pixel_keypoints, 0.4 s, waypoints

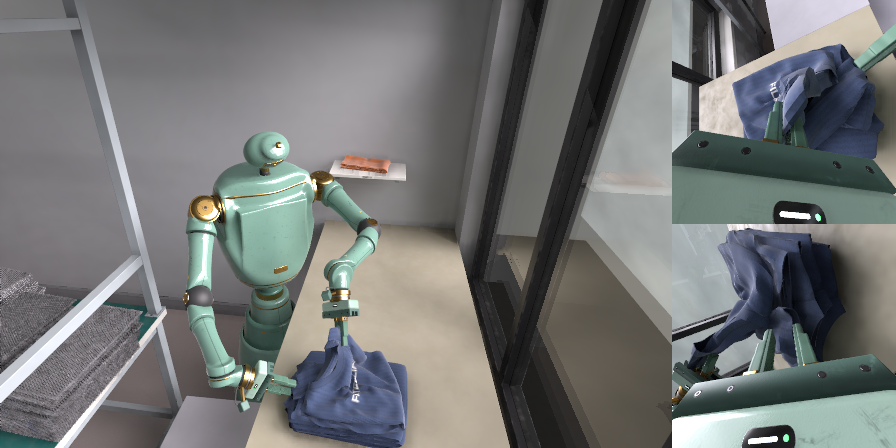R -139 487 1189, 87 35 34, -46 81 36, 26. L 18 353 1192, 5 96 -29, -75 23 62, 6. Base. Camera 1877, 1 -88 -47

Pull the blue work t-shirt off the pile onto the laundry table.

R415729502457734501449752503 L503614500503675498507674502 B500500500
